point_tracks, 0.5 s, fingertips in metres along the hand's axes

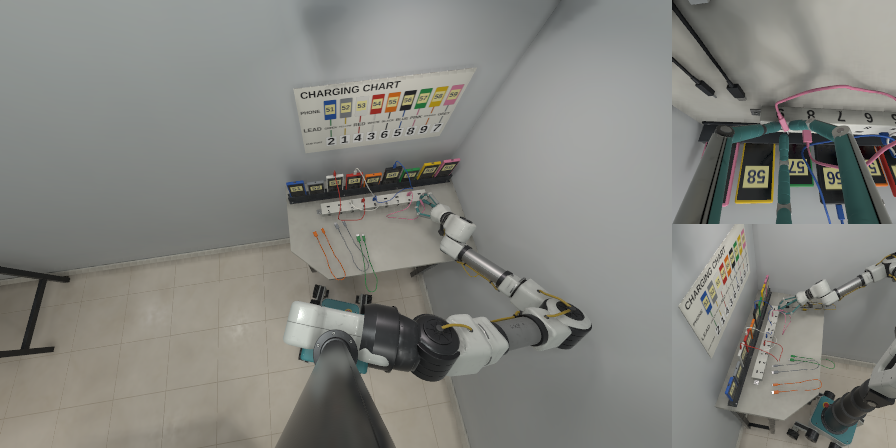R 392 -108 1145, -17 -43 89, -93 -24 -29, 13, tips 0 -12 199, 13 7 199, -10 6 199. Base. Camera 1080, -1 -36 -93
0: (434.5, 209.3, 1.038)
1: (423.7, 200.3, 1.149)
2: (417.8, 198.4, 1.140)
3 thumb: (0.000, -0.012, 0.199)
4 index: (0.013, 0.007, 0.199)
5 middle: (-0.010, 0.006, 0.199)
base: (0.000, 0.000, 0.000)

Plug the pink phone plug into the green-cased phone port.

0: (434.8, 209.8, 1.037)
1: (423.9, 200.7, 1.149)
2: (418.0, 198.8, 1.139)
3 thumb: (0.000, -0.011, 0.199)
